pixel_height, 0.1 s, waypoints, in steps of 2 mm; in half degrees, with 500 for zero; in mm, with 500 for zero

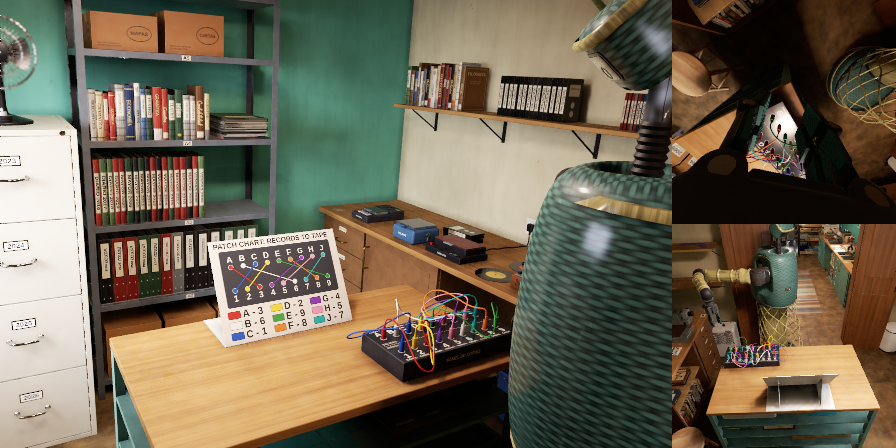R 630 482 1479, -8 100 2, -23 0 -97, 45. Camera 1575, 1 26 97, 100 -5 0

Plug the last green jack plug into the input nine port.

R565256559497500492500
